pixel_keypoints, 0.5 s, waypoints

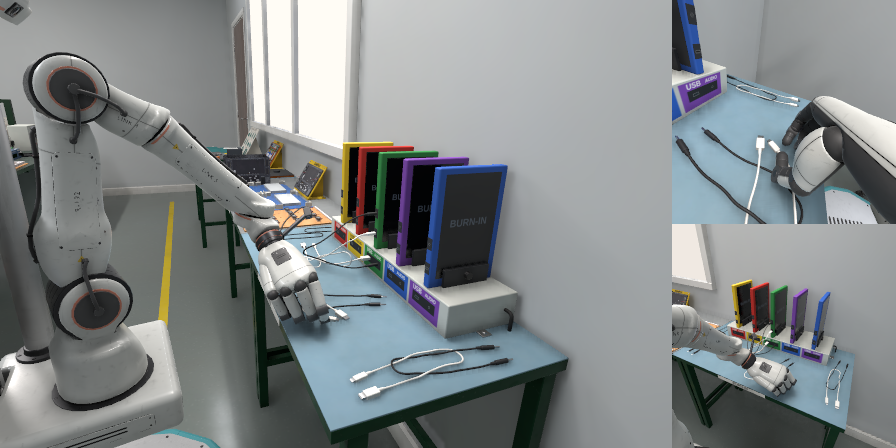R -31 208 820, 39 89 24, 31 12 -94, 5, tips 25 47 155, 25 85 157, 9 61 105, -14 57 94, -31 55 85. Base. Camera 452, 2 -95 -30

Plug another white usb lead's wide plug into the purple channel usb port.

R460576480482646477485650484t498504499i499500500m500500500r500500500l501501499 B500500500
